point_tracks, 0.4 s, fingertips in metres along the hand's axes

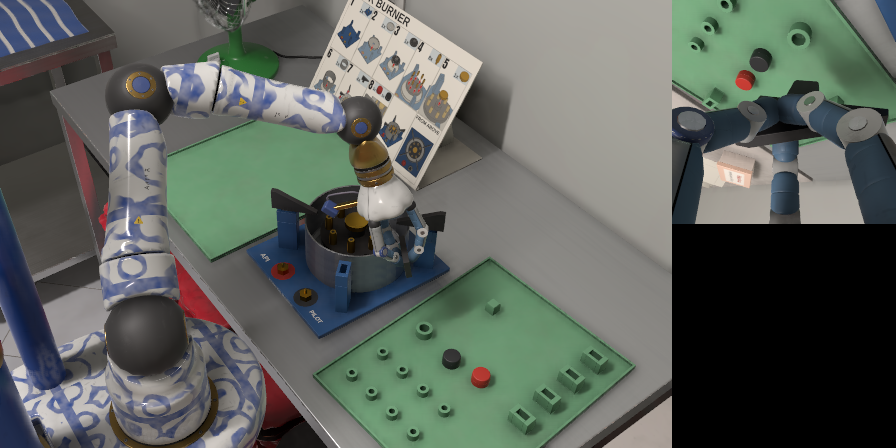R 110 53 1396, 31 84 45, 58 -54 61, 5, tips 0 -10 145, 7 -2 145, -12 8 146. Base. Camera 1175, 0 -73 -69
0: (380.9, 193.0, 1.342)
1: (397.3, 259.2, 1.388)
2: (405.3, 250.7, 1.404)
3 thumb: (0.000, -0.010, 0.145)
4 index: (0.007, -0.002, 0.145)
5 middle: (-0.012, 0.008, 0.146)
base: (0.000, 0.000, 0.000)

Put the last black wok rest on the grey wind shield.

0: (329.0, 179.0, 1.361)
1: (344.1, 245.1, 1.407)
2: (352.8, 239.4, 1.417)
3 thumb: (0.000, 0.000, 0.139)
4 index: (-0.010, -0.006, 0.134)
5 middle: (0.005, -0.005, 0.135)
